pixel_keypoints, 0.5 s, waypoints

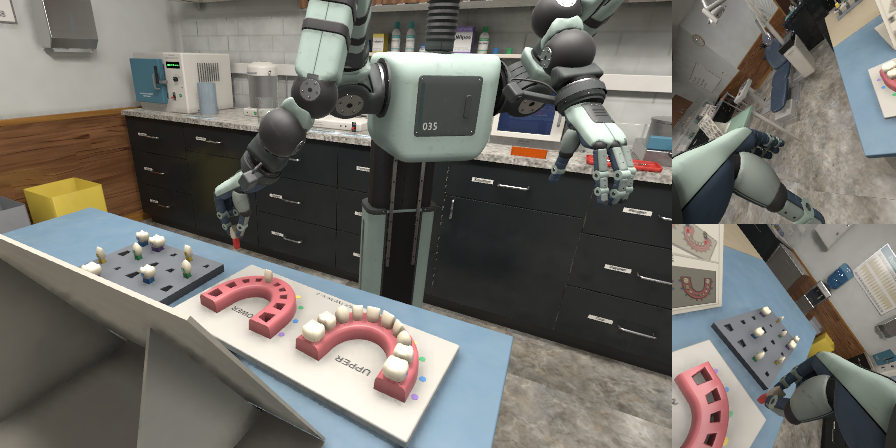R -175 11 679, -2 92 39, -89 -20 42, 1, tips 14 30 104, 14 50 106, 6 38 52, -8 36 47. L 351 -54 565, -2 92 39, -20 -39 90, 81, tips 13 10 103, 18 -89 104, 3 -89 105, -11 -90 102. Base. Camera 395, 2 -92 -39

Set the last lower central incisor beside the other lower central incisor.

R414413466423515476414517459t501514495i501485495m500500500r500500500 L763315500 B500500500
